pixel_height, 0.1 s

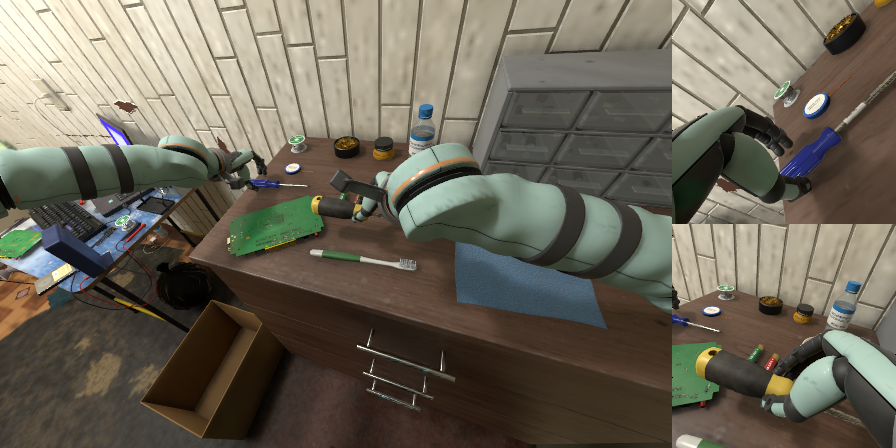R 3 292 295, -53 82 21, 37 0 93, 20, tips 13 22 104, 18 53 106, 4 55 105. L -238 346 490, 8 96 26, -26 27 -93, 36, tips 13 -15 104, 18 -63 105, 3 -64 105. Camera 368, -10 73 67, 99 13 0

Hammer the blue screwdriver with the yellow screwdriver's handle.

R359209077500500500485t502517495i499489496m499496499 L259180015500500500500t500500500i500500500m500500500
